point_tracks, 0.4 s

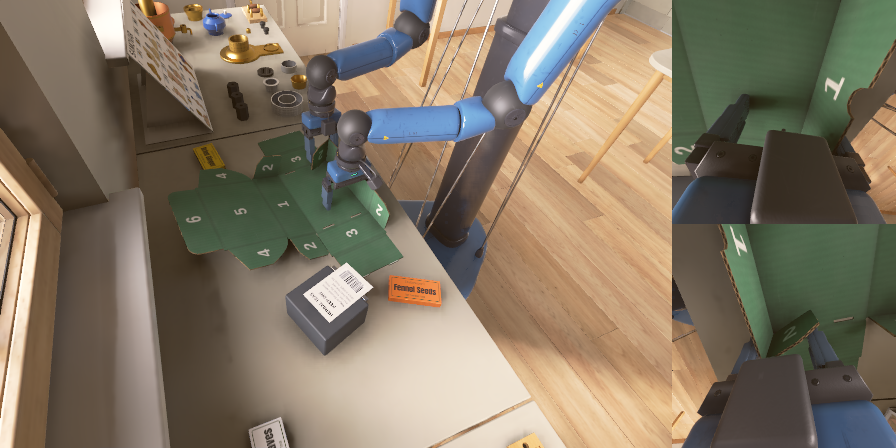R -40 -195 1042, -3 75 66, -86 32 -39, 60. L 23 -69 970, -8 60 80, 88 -33 33, 94. Base. Camera 710, 5 -64 -76
0: (320.7, 111.9, 0.963)
1: (333.2, 149.3, 1.058)
2: (307.9, 156.3, 1.027)
10: (348.7, 162.5, 0.874)
11: (362.7, 189.7, 0.989)
12: (324.2, 203.2, 0.951)
base: (0.000, 0.000, 0.000)

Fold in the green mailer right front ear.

0: (320.8, 112.9, 0.962)
1: (327.2, 151.9, 1.049)
2: (314.6, 155.5, 1.033)
10: (347.5, 166.5, 0.881)
11: (363.5, 191.5, 0.995)
12: (325.0, 206.1, 0.962)
